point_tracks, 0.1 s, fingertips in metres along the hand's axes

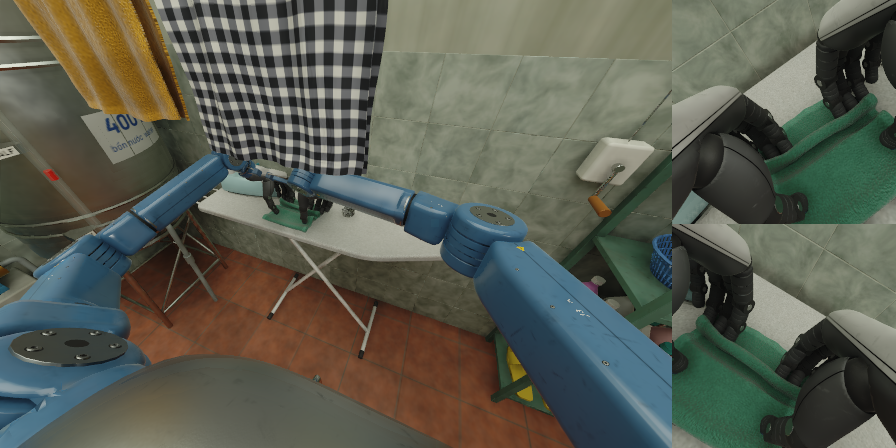R -106 -41 886, -17 70 69, 31 -62 71, 50, tips 21 31 177, 30 102 178, 6 103 178, -18 103 173, -39 106 155. L -216 -77 929, 15 81 57, -57 54 -63, 55, tips 21 -29 177, 30 -104 178, 6 -107 178, -18 -106 173, -39 -107 155. Camera 1460, 0 -75 -66
0: (310.8, 187.5, 0.803)
1: (304.1, 218.0, 0.861)
2: (311.3, 207.3, 0.911)
3 thumb: (0.021, 0.031, 0.177)
4 index: (0.030, 0.102, 0.178)
5 middle: (0.006, 0.103, 0.178)
6 ring: (-0.018, 0.103, 0.173)
7 little: (-0.039, 0.106, 0.155)
10: (273.1, 176.9, 0.861)
11: (275.2, 208.8, 0.905)
12: (288.3, 199.8, 0.952)
13 thumb: (0.021, -0.029, 0.177)
14 index: (0.030, -0.104, 0.178)
15 middle: (0.006, -0.107, 0.178)
16 ring: (-0.018, -0.106, 0.173)
17 little: (-0.039, -0.107, 0.155)

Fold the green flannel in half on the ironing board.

0: (309.8, 186.0, 0.793)
1: (303.2, 217.1, 0.852)
2: (311.0, 205.3, 0.904)
3 thumb: (0.021, 0.030, 0.177)
4 index: (0.030, 0.103, 0.178)
5 middle: (0.005, 0.103, 0.178)
6 ring: (-0.018, 0.103, 0.172)
7 little: (-0.038, 0.106, 0.155)
10: (271.9, 175.2, 0.851)
11: (274.0, 207.6, 0.896)
12: (288.0, 197.8, 0.944)
13 thumb: (0.021, -0.027, 0.177)
14 index: (0.030, -0.105, 0.178)
15 middle: (0.006, -0.108, 0.178)
16 ring: (-0.018, -0.107, 0.173)
17 little: (-0.039, -0.108, 0.155)
